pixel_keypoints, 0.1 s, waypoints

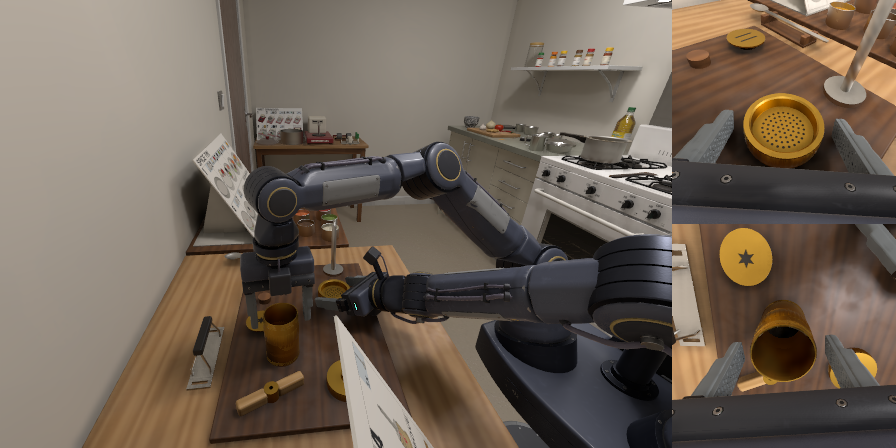R -95 159 547, -2 90 43, 97 -9 24, 78. L 1 156 733, -70 12 71, 65 -32 69, 96. Base. Camera 1323, 2 -90 -43

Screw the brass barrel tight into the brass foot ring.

R440546500418641503469629497 L538600505509586486488609524 B500500500
